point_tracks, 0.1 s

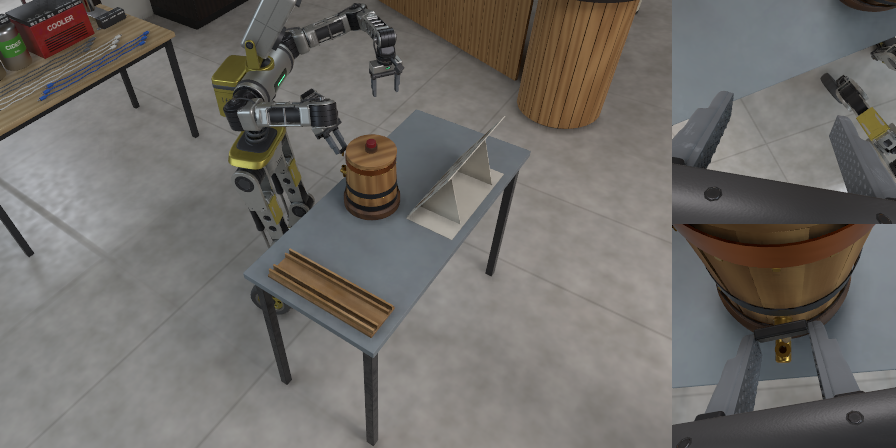R 16 -283 2059, 52 81 29, -52 56 -64, 37. L 182 -492 2040, 6 69 73, -95 25 -16, 75. Base. Camera 1499, -6 -68 -73
0: (322.4, 119.3, 2.025)
1: (343.2, 143.4, 2.077)
2: (335.3, 150.6, 2.041)
10: (384.7, 60.2, 1.953)
11: (372.3, 92.2, 2.032)
12: (396.5, 86.7, 2.048)
base: (0.000, 0.000, 0.000)

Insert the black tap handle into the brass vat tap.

0: (322.8, 126.2, 2.060)
1: (341.3, 152.2, 2.095)
2: (337.9, 154.9, 2.084)
10: (384.7, 60.3, 1.953)
11: (372.3, 92.4, 2.032)
12: (396.5, 86.9, 2.048)
